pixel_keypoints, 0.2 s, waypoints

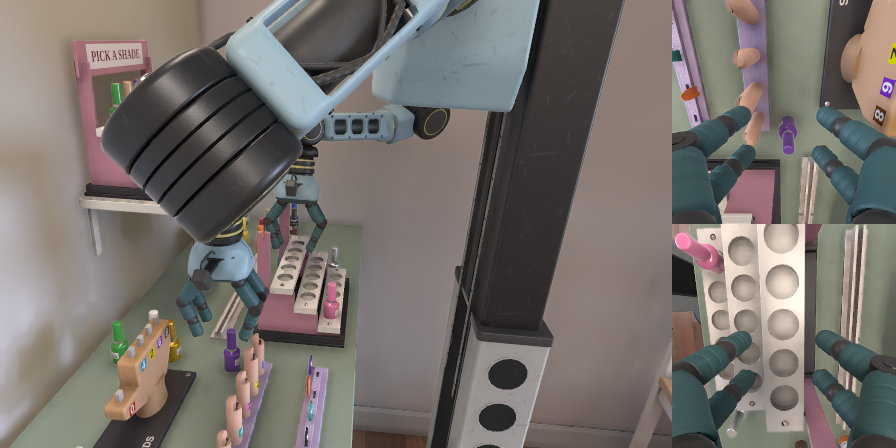R -81 35 912, -8 98 16, -99 -9 6, 49, tips 19 -33 131, 19 33 131, -19 33 131, -19 -33 131. L -161 142 670, -5 93 37, -100 -8 5, 50, tips 19 33 131, 19 -34 131, -19 -33 131, -19 33 131. Base. Camera 511, 6 -93 -37

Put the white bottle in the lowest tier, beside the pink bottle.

R462432499477526499440521499t500501499i500500500m500500500r500500500 L385532500366642500410648500t500500500i500500500m500500500r500500500 B500500500
